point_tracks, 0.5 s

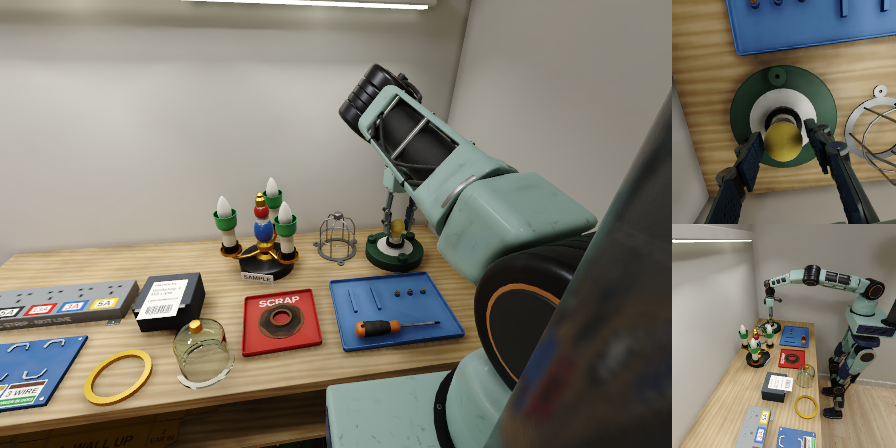R 181 4 927, -2 86 52, -95 14 -27, 55. Base. Camera 580, 2 -86 -51
0: (401.7, 186.9, 0.865)
1: (407.7, 222.5, 0.937)
2: (384.9, 226.0, 0.917)
base: (0.000, 0.000, 0.000)

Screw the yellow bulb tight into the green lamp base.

0: (402.2, 186.5, 0.866)
1: (399.0, 217.9, 0.958)
2: (394.5, 230.1, 0.897)
